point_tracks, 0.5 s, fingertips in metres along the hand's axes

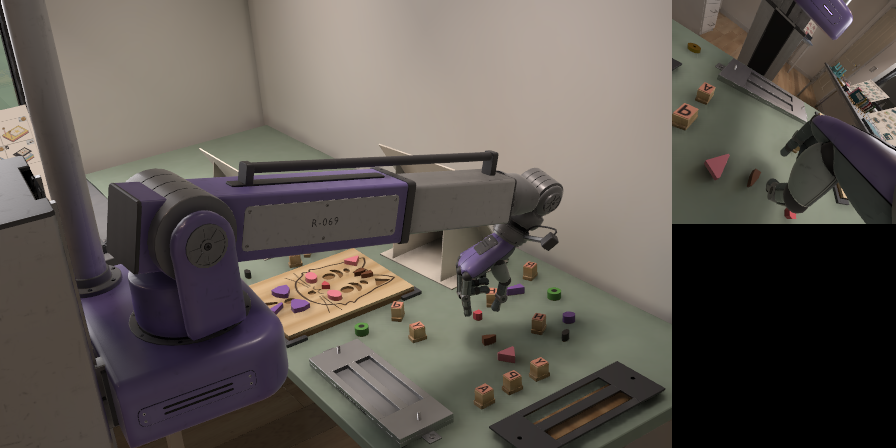R 260 149 1555, 9 90 43, -98 16 -14, 19, tips 15 21 122, 16 73 123, 6 37 87, -8 31 79, -18 32 70. Base. Camera 883, -9 -90 -42
0: (479.2, 246.6, 1.504)
1: (490.5, 304.4, 1.558)
2: (469.9, 308.1, 1.553)
3 thumb: (0.015, 0.021, 0.122)
4 index: (0.016, 0.073, 0.123)
5 middle: (0.006, 0.037, 0.087)
6 ring: (-0.008, 0.031, 0.079)
7 little: (-0.018, 0.032, 0.070)
base: (0.000, 0.000, 0.000)

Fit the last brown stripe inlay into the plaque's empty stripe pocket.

0: (486.5, 258.7, 1.507)
1: (498.0, 316.0, 1.560)
2: (478.0, 320.1, 1.554)
4 index: (0.015, 0.073, 0.123)
6 ring: (-0.008, 0.031, 0.077)
7 little: (-0.018, 0.033, 0.070)
